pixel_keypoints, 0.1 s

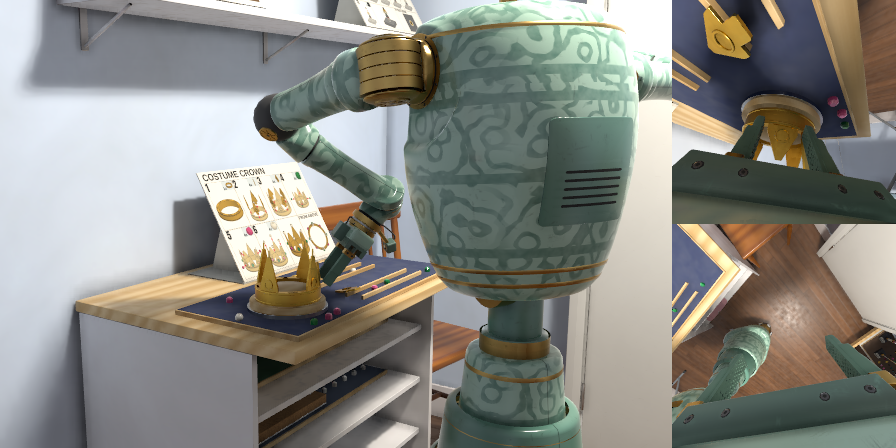R 563 -227 1758, 0 99 17, 89 -8 45, 110. L -21 110 1518, -60 80 1, 22 17 -96, 53. Base. Camera 438, 0 -99 -17

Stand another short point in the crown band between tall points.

R729287500 L528494507500569512490553509
